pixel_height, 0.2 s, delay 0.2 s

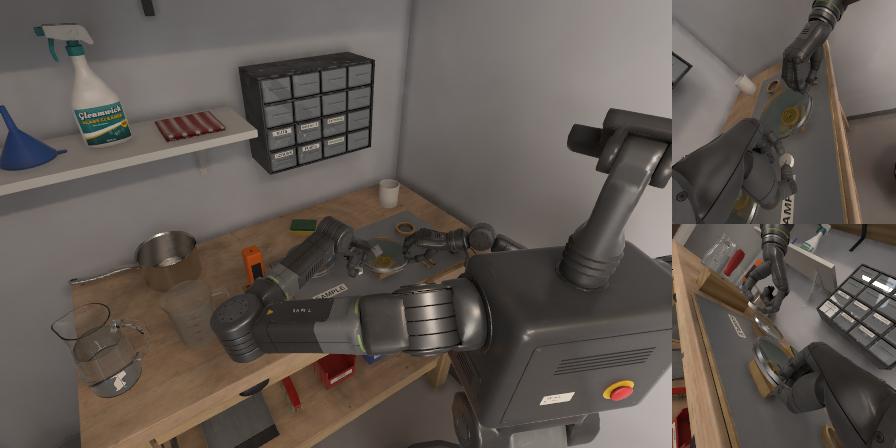R 220 758 878, -46 87 20, -85 -49 19, 0, tips 16 40 123, 20 55 125, 3 54 124, -12 60 121, -28 52 109. L 56 724 788, 1 100 0, -48 1 -88, 7, tips 18 -30 107, 18 -61 108, 6 -44 69, -10 -41 61, -21 -40 55. Base. Camera 836, -1 58 81, 100 1 0

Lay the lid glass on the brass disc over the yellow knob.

R409259073502500502500t504537479i499476487m502487493r500497499l500501500 L357270112500500500497t500498499i501504498m500500500r500501501l500500500 B500500500
